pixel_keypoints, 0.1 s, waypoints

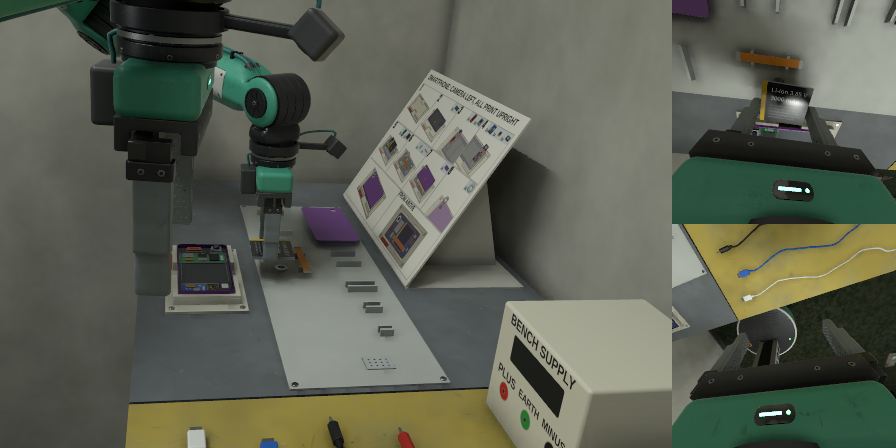R -114 9 485, -10 93 35, 8 36 -93, 110. L -99 26 1055, -9 93 35, 16 36 -92, 68. Base. Camera 451, 10 -93 -35

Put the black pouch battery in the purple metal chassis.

R334250498343471499316580498 L407412472404550475401516472 B500499500
